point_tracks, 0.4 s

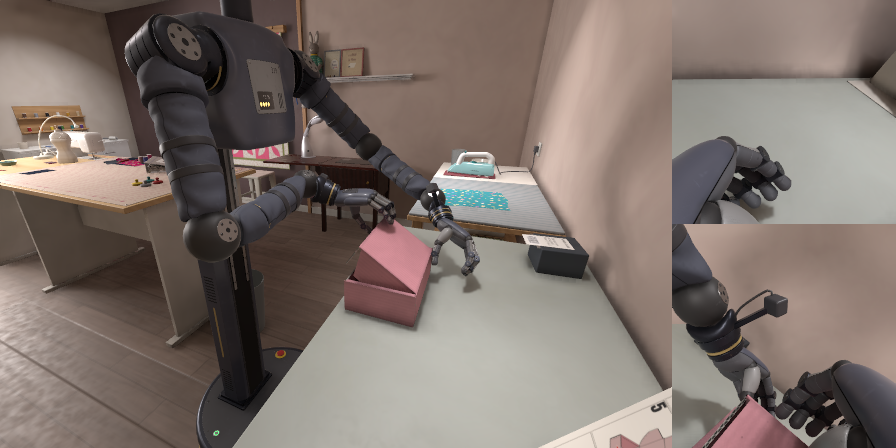R 116 -2 819, 55 80 25, 82 -46 -34, 51, tips 16 13 124, 21 79 125, 4 80 125, -12 80 121, -27 82 110. L 295 104 792, -41 85 -34, -83 -19 52, 59, tips 15 -10 124, 21 -84 126, 5 -84 125, -13 -85 122, -28 -87 109. Base. Camera 1316, -1 -93 -37
0: (354.3, 185.1, 0.788)
1: (366.9, 228.2, 0.831)
2: (390.0, 215.9, 0.807)
3: (0.016, 0.013, 0.124)
4: (0.021, 0.079, 0.125)
5: (0.004, 0.080, 0.125)
6: (-0.012, 0.080, 0.121)
7: (-0.027, 0.082, 0.110)
10: (461.3, 224.0, 0.833)
11: (433.6, 259.4, 0.812)
12: (464.9, 267.4, 0.772)
13: (0.015, -0.010, 0.124)
14: (0.021, -0.084, 0.126)
15: (0.005, -0.084, 0.125)
16: (-0.013, -0.085, 0.122)
17: (-0.028, -0.087, 0.109)
base: (0.000, 0.000, 0.000)

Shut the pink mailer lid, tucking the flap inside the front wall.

0: (358.2, 191.9, 0.789)
1: (373.5, 234.2, 0.828)
2: (395.6, 220.9, 0.804)
3: (0.014, 0.015, 0.124)
4: (0.022, 0.079, 0.125)
5: (0.004, 0.079, 0.125)
6: (-0.012, 0.079, 0.121)
10: (461.3, 224.0, 0.833)
11: (433.1, 259.3, 0.813)
12: (465.4, 267.6, 0.771)
13: (0.016, -0.007, 0.124)
